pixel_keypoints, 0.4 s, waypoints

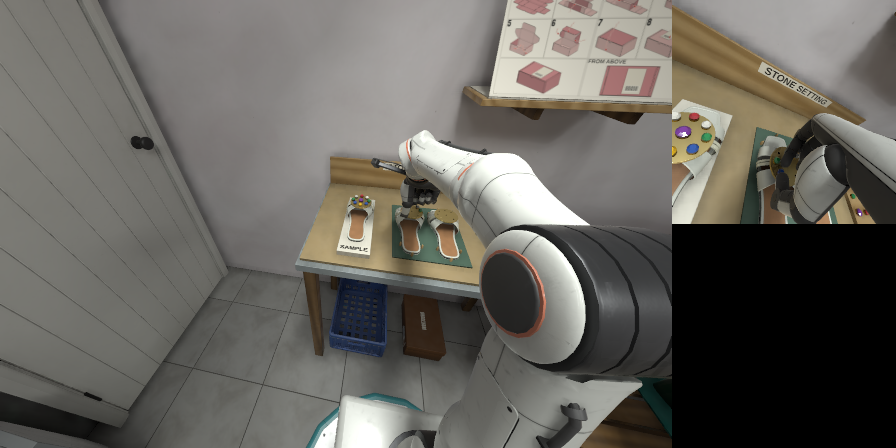R 249 -41 778, 0 77 63, 54 -53 65, 3, tips 24 48 155, 26 81 157, 9 63 96, -14 59 85, -31 57 77. Base. Camera 1364, 0 -77 -64

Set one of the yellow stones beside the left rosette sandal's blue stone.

R587428484577479482580471491t500498500i499507500m500499508r500498507l500500504 B500500500
